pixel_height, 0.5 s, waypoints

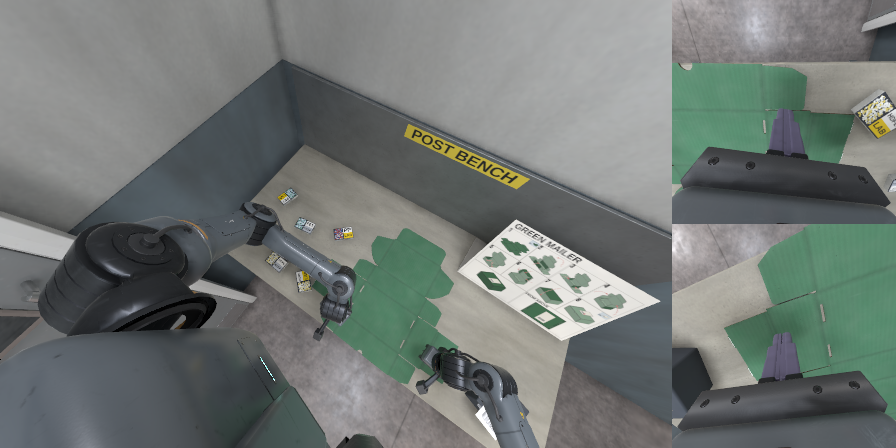R 305 873 -113, 0 100 0, -73 0 68, 0. L -3 872 36, 0 100 -1, -71 0 71, 0. Base. Camera 943, 0 92 40, 100 0 0

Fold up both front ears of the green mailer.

R422357041500500500505 L334311041501500500500 B500500500
